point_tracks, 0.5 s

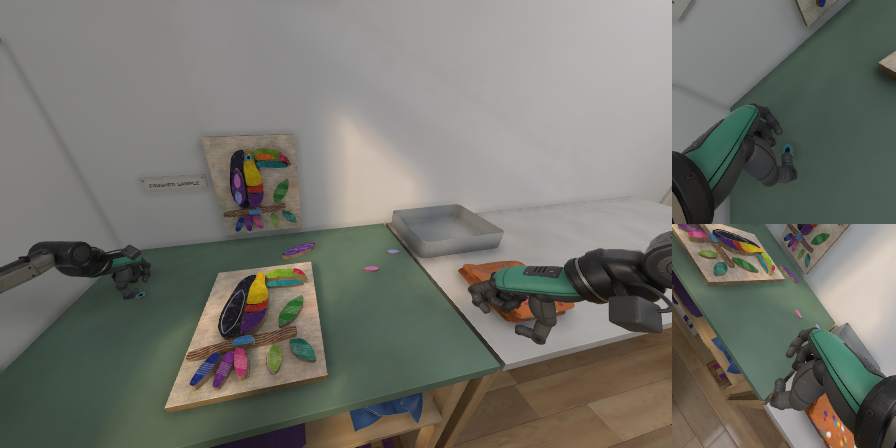R 285 172 389, 0 88 48, -61 -38 69, 23, tips 17 21 107, 16 73 107, 6 43 74, -10 41 66, -21 39 59. L -543 180 625, 1 88 47, 21 46 -86, 18, tips 16 -24 107, 17 -70 107, 6 -43 74, -10 -41 66, -21 -39 60. Base. Camera 1289, -1 -88 -48
0: (527.6, 268.1, 0.331)
1: (513.8, 330.8, 0.374)
2: (486.0, 313.9, 0.404)
3: (0.017, 0.021, 0.107)
4: (0.016, 0.073, 0.107)
5: (0.006, 0.043, 0.074)
6: (-0.010, 0.041, 0.066)
7: (-0.021, 0.039, 0.059)
10: (120.4, 252.2, 0.568)
11: (136.6, 292.4, 0.609)
12: (144.0, 282.7, 0.642)
13: (0.016, -0.024, 0.107)
14: (0.017, -0.070, 0.107)
15: (0.006, -0.043, 0.074)
16: (-0.010, -0.041, 0.066)
17: (-0.021, -0.039, 0.060)
base: (0.000, 0.000, 0.000)

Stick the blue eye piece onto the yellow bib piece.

0: (527.7, 268.0, 0.331)
1: (513.9, 330.8, 0.374)
2: (486.0, 313.9, 0.404)
3: (0.017, 0.020, 0.107)
6: (-0.010, 0.041, 0.065)
10: (117.0, 253.5, 0.571)
11: (133.2, 293.4, 0.612)
12: (140.7, 283.7, 0.644)
13: (0.016, -0.023, 0.106)
14: (0.017, -0.070, 0.108)
16: (-0.010, -0.040, 0.065)
17: (-0.022, -0.039, 0.060)
